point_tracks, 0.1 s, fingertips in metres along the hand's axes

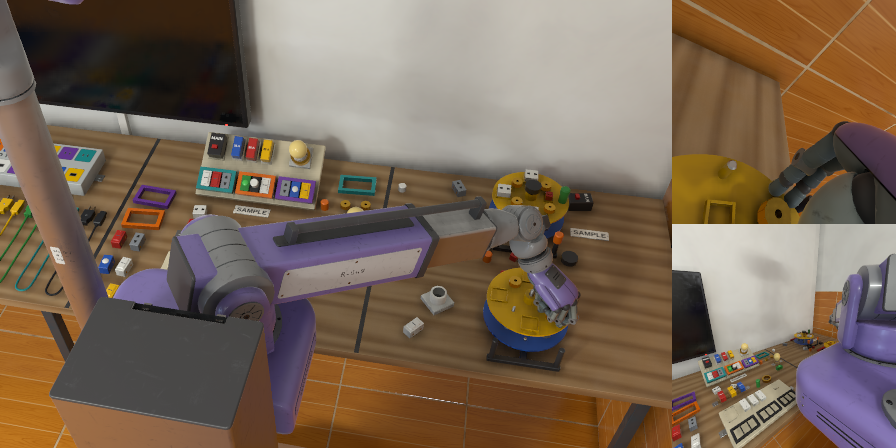R 441 182 1507, -1 69 72, 76 48 -44, 30, tips 15 25 122, 23 70 123, 6 70 123, -9 31 78, -18 31 69. Base. Camera 1312, 0 -69 -72
0: (565.3, 274.5, 1.420)
1: (540.4, 305.9, 1.518)
2: (562.4, 319.0, 1.496)
3 thumb: (0.015, 0.025, 0.122)
4 index: (0.023, 0.070, 0.123)
5 middle: (0.006, 0.070, 0.123)
6 ring: (-0.009, 0.031, 0.078)
7 little: (-0.018, 0.031, 0.069)
base: (0.000, 0.000, 0.000)

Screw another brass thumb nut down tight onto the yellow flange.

0: (564.6, 274.2, 1.420)
1: (538.6, 310.2, 1.510)
2: (564.1, 313.7, 1.504)
3 thumb: (0.014, 0.024, 0.123)
6 ring: (-0.009, 0.031, 0.077)
7 little: (-0.018, 0.032, 0.070)
